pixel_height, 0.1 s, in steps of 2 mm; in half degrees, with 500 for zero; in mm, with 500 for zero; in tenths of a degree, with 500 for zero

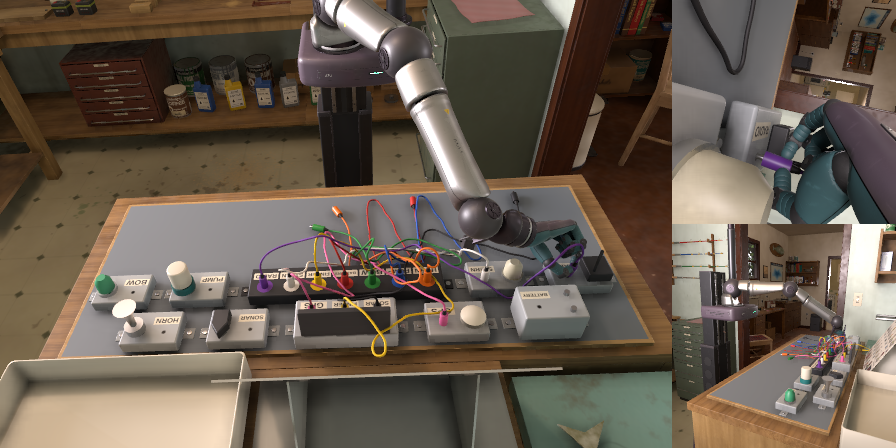R 412 745 640, 62 58 -53, 65 0 76, 2, tips 17 34 107, 18 58 109, 7 45 63, -10 43 56, -22 42 50. Base. Camera 1708, -4 68 73, 100 6 0

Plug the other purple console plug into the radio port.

R572269480500500500498t502514492i503486491m500499500r500500500l500500500 B500500500
